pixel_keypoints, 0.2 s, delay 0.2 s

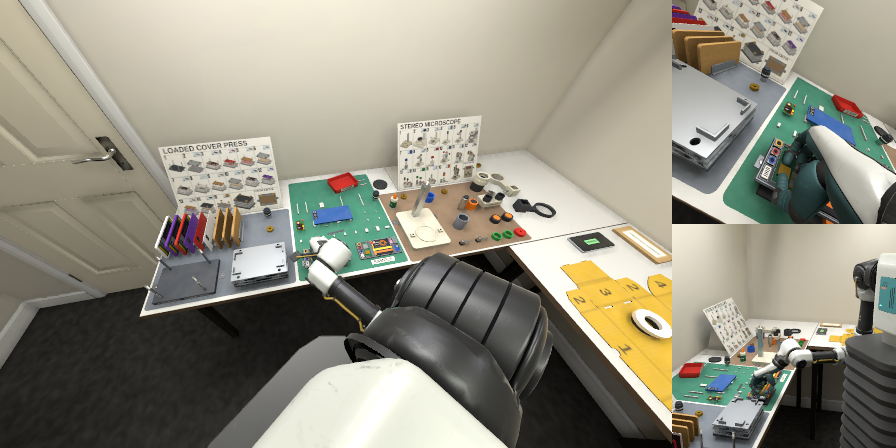R -81 128 800, -21 65 73, -21 -76 61, 4, tips 18 32 106, 18 60 108, 6 43 68, -10 41 61, -21 40 55. Base. Head -47 49. Camera 1505, 1 -65 -76

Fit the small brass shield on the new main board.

R482523503477555507476550498t500501499i500497499m500500500r500500500l500500500 B500500500
